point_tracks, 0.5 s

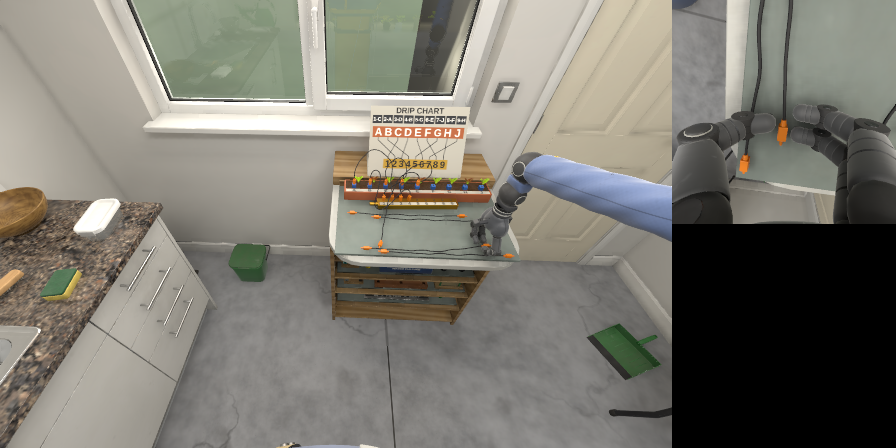R 549 84 1088, 0 68 73, -10 -73 68, 18, tips 0 -21 159, 15 20 160, -15 20 160. Base. Camera 1712, -1 -68 -73
0: (493.1, 223.6, 1.000)
1: (482.7, 249.2, 1.075)
2: (478.2, 241.2, 1.101)
3: (0.000, -0.021, 0.159)
4: (0.015, 0.020, 0.160)
5: (-0.015, 0.020, 0.160)
base: (0.000, 0.000, 0.000)

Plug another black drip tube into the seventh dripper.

0: (493.6, 224.1, 1.003)
1: (482.6, 248.5, 1.082)
2: (479.3, 242.8, 1.100)
3: (0.000, -0.015, 0.159)
4: (0.015, 0.014, 0.160)
5: (-0.015, 0.014, 0.160)
